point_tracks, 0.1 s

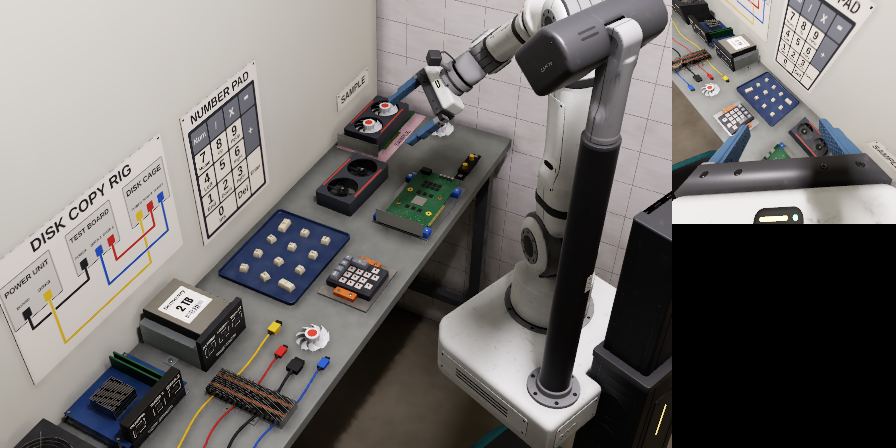R 139 -214 1773, -72 53 45, -29 -82 49, 99. Base. Camera 1328, -4 -75 -66
0: (448.6, 82.9, 1.719)
1: (412.6, 140.6, 1.744)
2: (393.5, 96.3, 1.802)
base: (0.000, 0.000, 0.000)

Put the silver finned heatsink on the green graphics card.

0: (432.0, 90.6, 1.719)
1: (404.6, 152.5, 1.743)
2: (377.6, 111.2, 1.798)
